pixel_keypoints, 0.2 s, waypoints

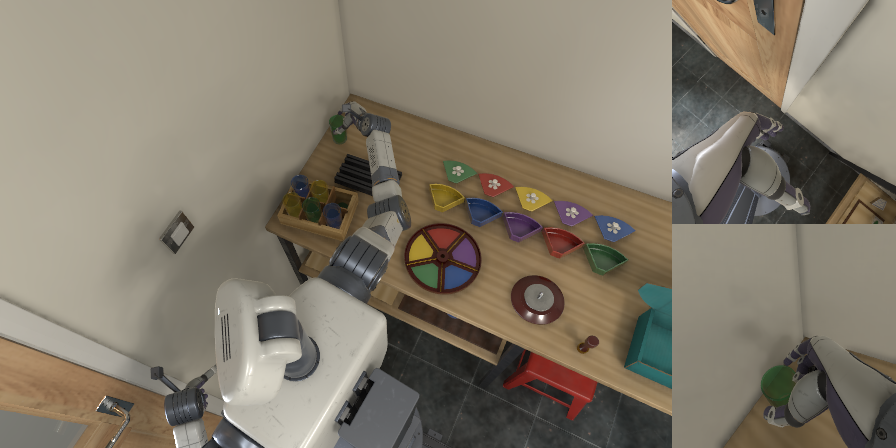R 9 -343 1679, -61 23 76, 20 -88 43, 45, tips 15 6 124, 15 88 126, 7 44 74, -10 40 66, -22 40 59. L -342 411 1336, 35 -29 89, 59 -67 -45, 96, tips 15 12 123, 21 -106 124, 4 -106 125, -13 -107 122, -28 -104 102. Base. Camera 1430, -10 -45 -89

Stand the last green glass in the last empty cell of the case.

R525325499500356501503337498t500511500i500489500m500500499r500501500l501500499 L344768500382710500362745500 B500500500
